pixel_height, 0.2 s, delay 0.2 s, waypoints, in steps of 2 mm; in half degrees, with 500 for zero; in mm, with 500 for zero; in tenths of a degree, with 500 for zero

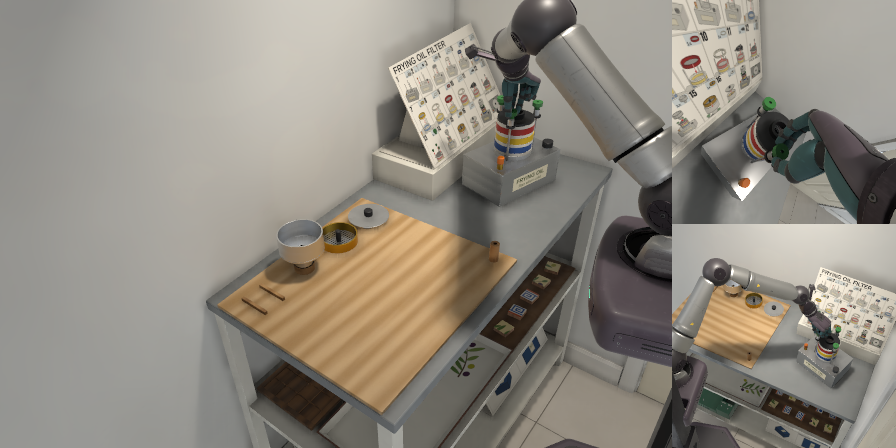R 402 655 1346, -2 100 -1, 59 1 81, 18, tips 16 30 124, 23 63 125, 7 64 125, -10 43 56, -22 42 51. Base. Camera 1769, -5 59 81, 100 8 0

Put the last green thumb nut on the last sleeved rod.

R511110557499610498485t501515496i498491497m499492497r500500500l500500500 B500500500
